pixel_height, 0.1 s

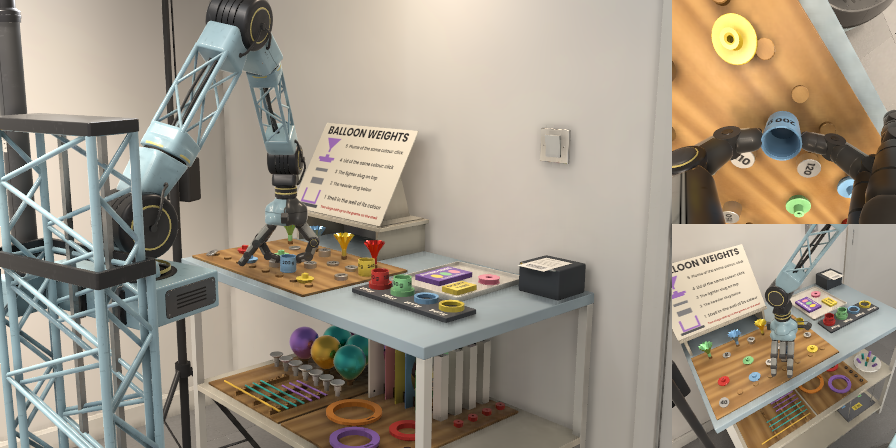R -136 546 2161, 0 100 0, -100 0 4, 39, tips 0 -35 158, 30 118 163, 0 27 159, -30 116 164. Camera 584, 0 20 98, 100 1 0

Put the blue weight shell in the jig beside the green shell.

R287256051500500500485t500508497i500492506m500490498r500492505
